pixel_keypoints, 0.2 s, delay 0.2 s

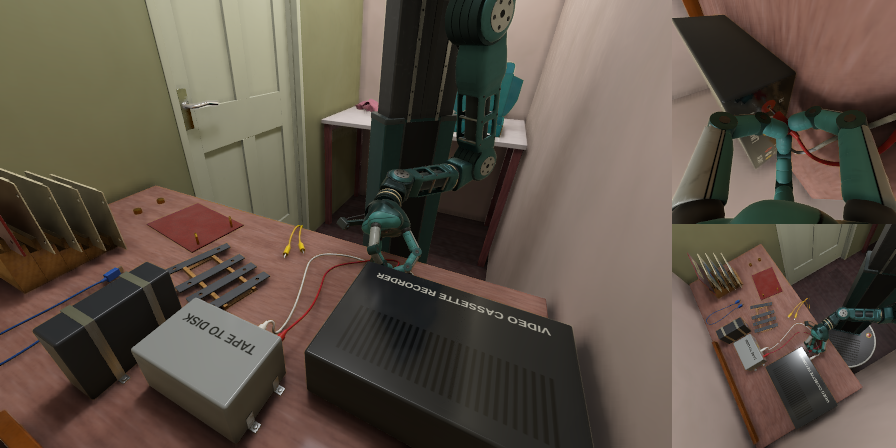R 107 103 597, 1 93 -37, 65 27 71, 5, tips 0 -5 131, 13 7 137, -12 7 138. Base. Camera 438, 1 -85 -52

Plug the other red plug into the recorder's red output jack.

R548495492550579496556580489t500501501i488493491m513493490 B500500500
